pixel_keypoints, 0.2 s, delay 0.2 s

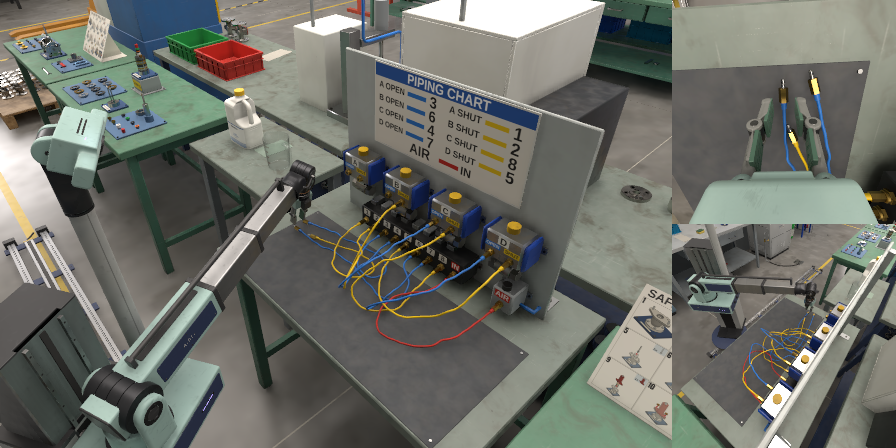R -141 -23 1793, -12 65 75, 77 -41 49, 28. Base. Camera 1125, -4 -79 -61

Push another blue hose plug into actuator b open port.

R463462508456500508466492507 B500500500
